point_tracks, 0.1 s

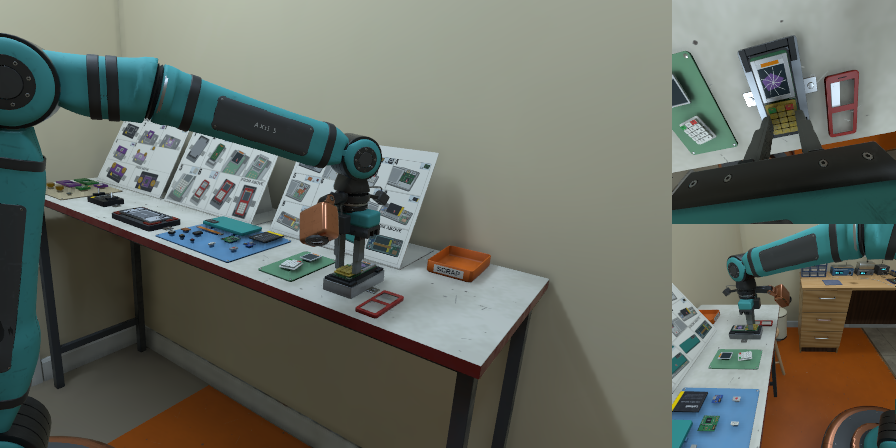R 25 84 950, -5 96 27, 81 20 -56, 32. Base. Camera 392, 6 -96 -27
0: (350.6, 207.4, 0.918)
1: (337.0, 260.8, 0.965)
2: (357.6, 267.1, 0.936)
base: (0.000, 0.000, 0.000)

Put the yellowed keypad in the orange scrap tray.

0: (361.5, 203.7, 0.909)
1: (348.3, 258.1, 0.954)
2: (367.0, 263.7, 0.929)
